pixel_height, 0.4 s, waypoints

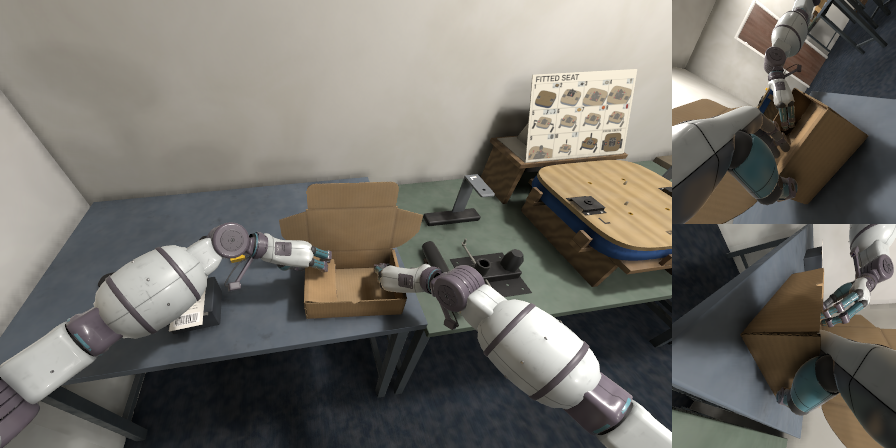R 172 710 528, 7 64 76, -100 3 7, 3, tips 20 47 153, 30 70 151, 7 72 153. L -70 657 511, 31 86 40, -95 30 10, 46, tips 22 -25 153, 34 -92 155, 9 -91 154. Base. Head 5 44. Camera 739, 0 69 72, 100 0 0

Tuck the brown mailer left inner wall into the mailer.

R392272025502500500497t506534485i500489496m500491496 L311266073501492518499t500500500i500501500 B500500500
